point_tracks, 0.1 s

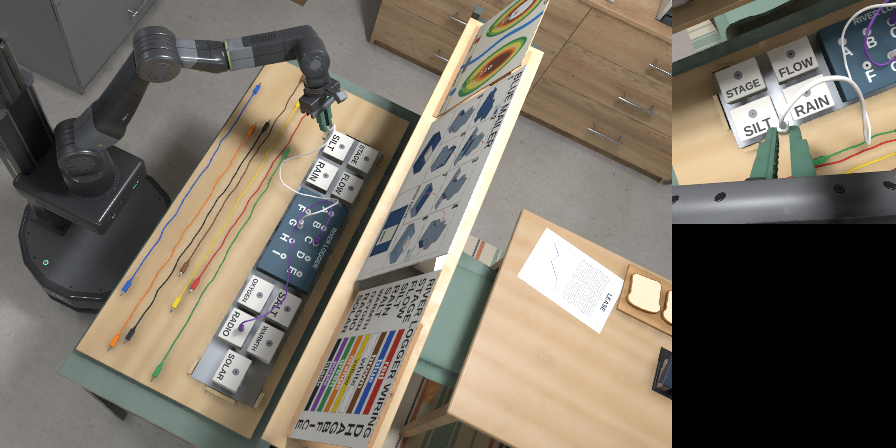R -28 -267 1744, 13 62 77, -66 64 -40, 11. Base. Camera 1667, 16 -40 -90
0: (317.9, 88.9, 1.651)
1: (328.6, 120.4, 1.750)
2: (320.9, 127.0, 1.738)
base: (0.000, 0.000, 0.000)

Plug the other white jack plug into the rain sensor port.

0: (310.4, 105.0, 1.658)
1: (326.6, 135.6, 1.750)
2: (322.6, 140.8, 1.742)
